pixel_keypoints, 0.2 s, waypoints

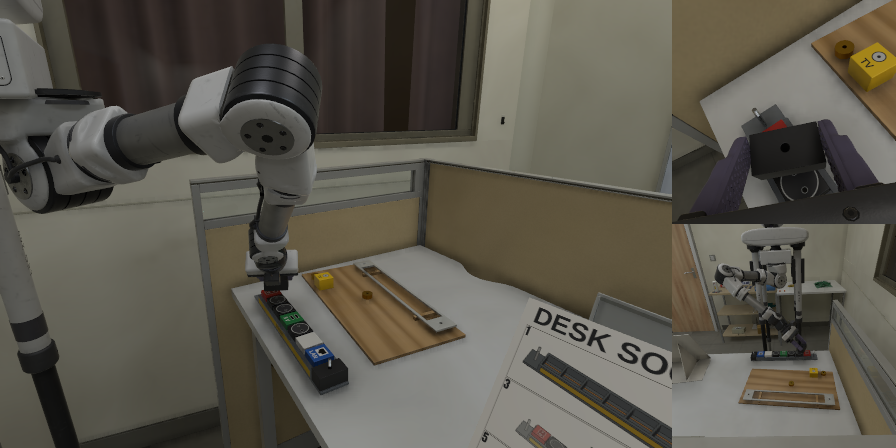R -147 127 899, -7 41 91, 100 -2 9, 57. Base. Camera 480, -1 -96 -29

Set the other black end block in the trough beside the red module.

R438540555418568532443563551 B500500500
